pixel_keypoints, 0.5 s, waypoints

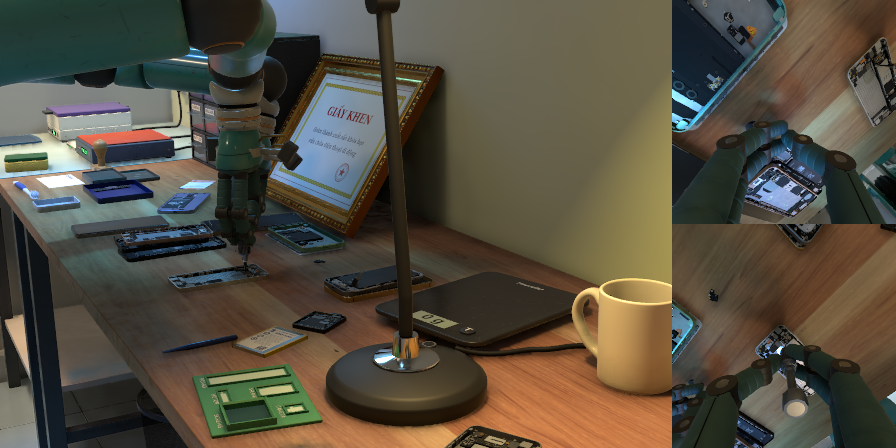R -126 12 1287, 3 97 25, -29 24 -92, 4, tips 0 -10 145, 12 10 146, -12 12 146. L -152 6 1442, -17 98 1, -34 -5 -94, 0, tips 0 6 145, 12 -4 146, -12 -3 146. Base. Camera 391, -2 -97 -25

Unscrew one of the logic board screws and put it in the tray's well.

R404376499411502497406507500t500513494i500493497m500486494 L415391500t500498499i500502499m500502500 B500500500
